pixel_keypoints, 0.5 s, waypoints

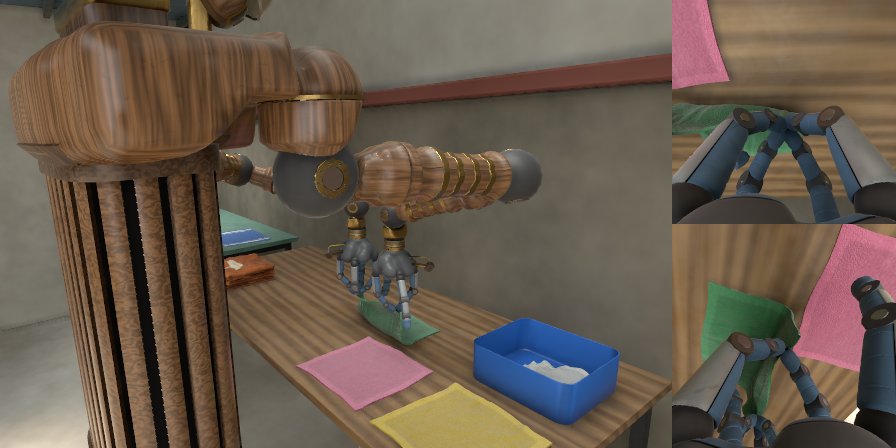R 174 246 1318, 4 98 21, -99 7 -13, 0, tips 0 -11 176, 115 0 177, 0 7 173, -122 0 175. L 74 217 1463, 4 98 22, -97 -1 22, 3, tips 0 14 175, 9 2 172, -1 -8 172, -13 -1 175. Base. Camera 649, -4 -98 -22

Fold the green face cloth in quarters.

R562565507565622507558622507t500513492i500500500m500483489r494500496 L525545506522597503526597505t500488492i486498490m501515491r518501488 B500500500
